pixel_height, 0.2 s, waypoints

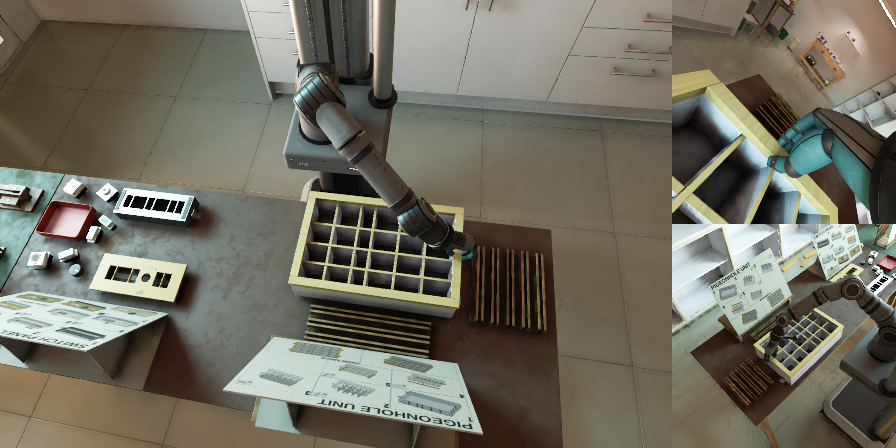R 220 983 427, 4 100 -1, 99 -4 -13, 14, tips 13 26 104, 15 52 105, 3 52 105. Base. Camera 1079, -7 88 47, 100 8 0

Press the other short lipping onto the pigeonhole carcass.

R456255082500500500487t504534482i502476488m500487494 B500500500
